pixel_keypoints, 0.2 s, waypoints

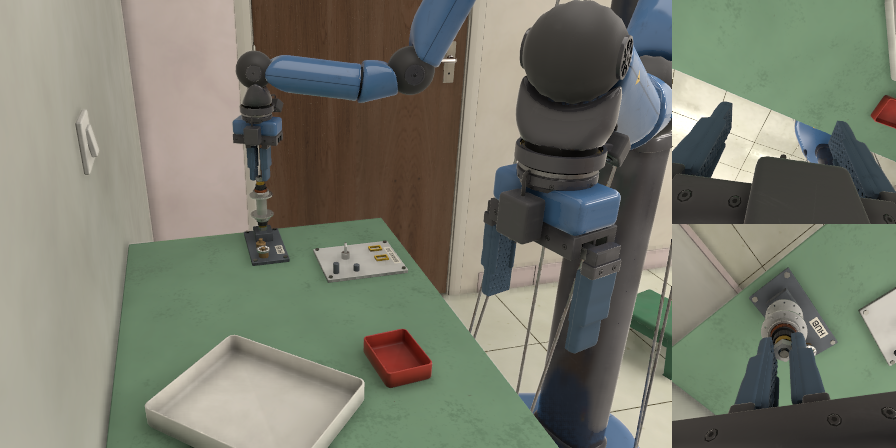R -165 -109 1366, 0 91 42, 98 8 -18, 16. L 181 74 567, 0 91 42, -48 -36 80, 94. Base. Camera 631, 0 -91 -42

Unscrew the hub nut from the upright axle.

R420343499419424495428423503 L717435499 B500500500
